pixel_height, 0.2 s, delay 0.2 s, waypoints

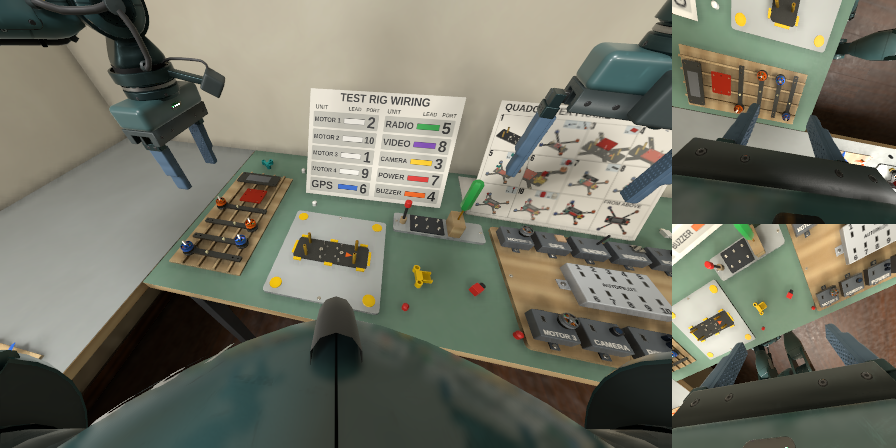R 283 161 222, 0 100 0, 91 0 -42, 110. L -245 227 336, 0 100 0, -21 0 -98, 67. Base. Head 0 48. Camera 477, 0 74 67, 100 0 0

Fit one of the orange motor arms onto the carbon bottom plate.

R572176315500500499500 L205182203500404499464 B500500500 E500499
